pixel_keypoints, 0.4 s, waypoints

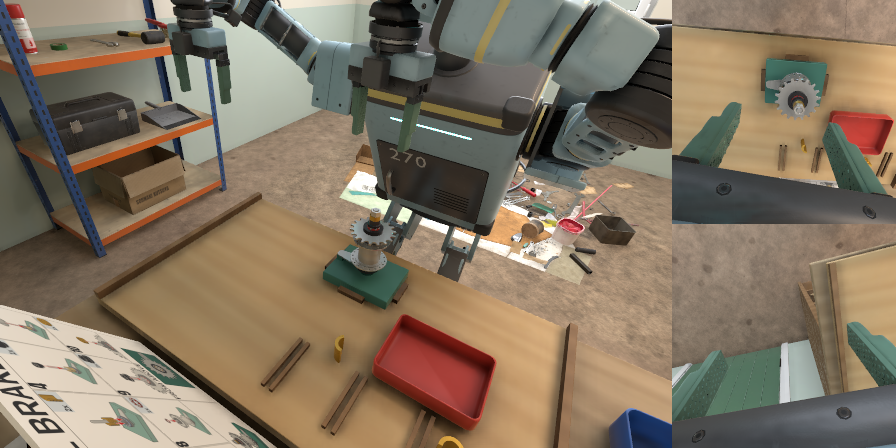R -276 -279 756, -6 81 59, 84 36 -40, 110. L 68 -139 556, -7 81 59, 76 42 -49, 76. Base. Camera 495, 6 -81 -59

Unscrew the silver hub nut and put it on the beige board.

R360205500 L554320506552447517534424496 B500500500
